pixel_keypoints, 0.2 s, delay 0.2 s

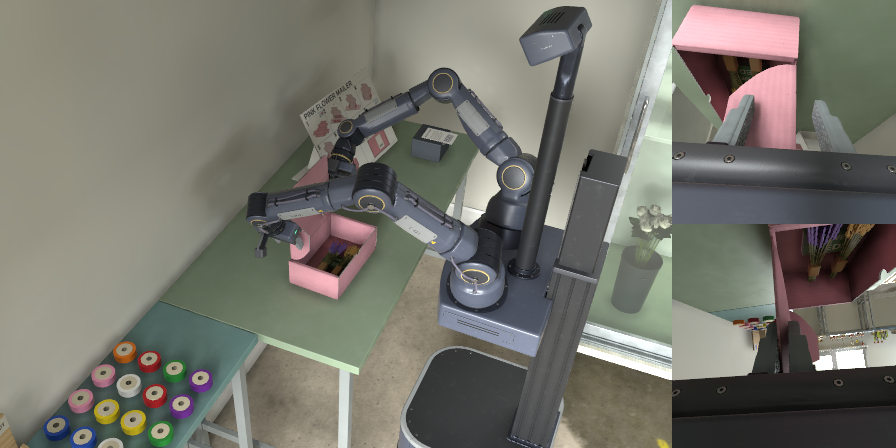R -32 -75 2129, -35 91 -24, 89 25 -37, 8. L -127 48 1958, 26 38 89, -89 -27 37, 57. Base. Camera 1408, 1 -79 -61

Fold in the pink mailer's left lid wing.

R508411497488461497494465499 L448502502447514504473531506 B500500500
